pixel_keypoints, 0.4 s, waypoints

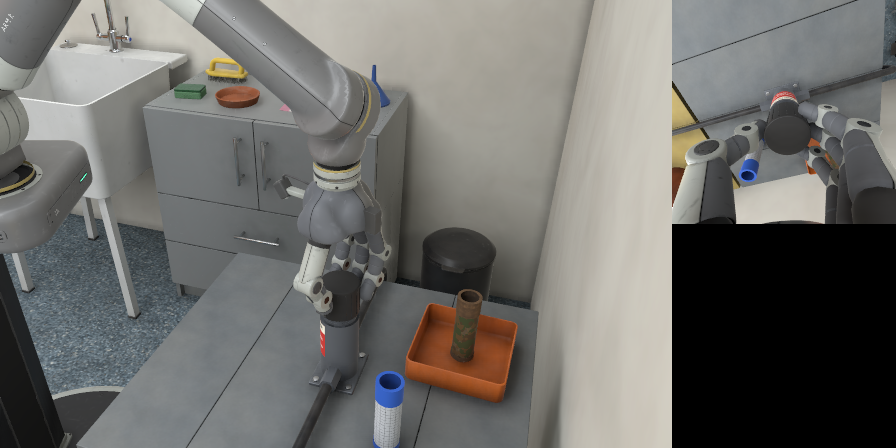R 4 93 872, 1 85 53, 61 -43 66, 51, tips 0 -34 175, 30 27 176, 0 40 178, -30 25 176. Camera 696, 0 -85 -52

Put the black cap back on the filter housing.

R500486508480595531519593480t500520494i500495499m500474494r500498499
